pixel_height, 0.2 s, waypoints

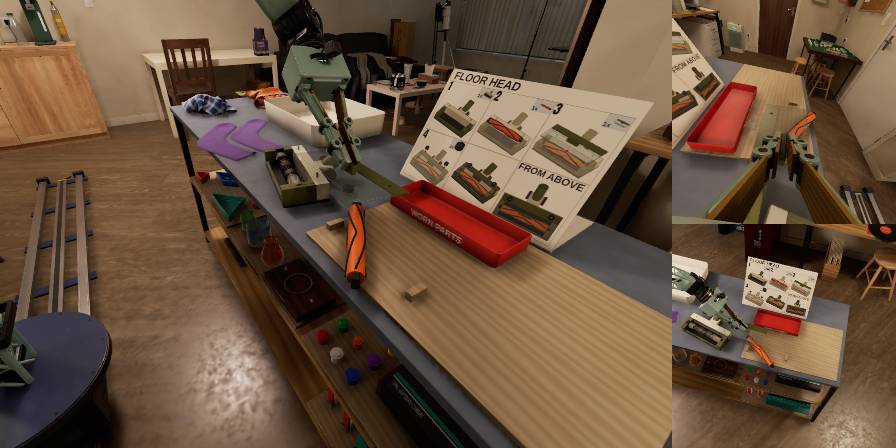R 27 251 621, 34 64 -69, -85 -9 -51, 11. Base. Camera 391, 1 56 83, 100 -1 0

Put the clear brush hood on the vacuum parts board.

R364165139498492500489 B500500500
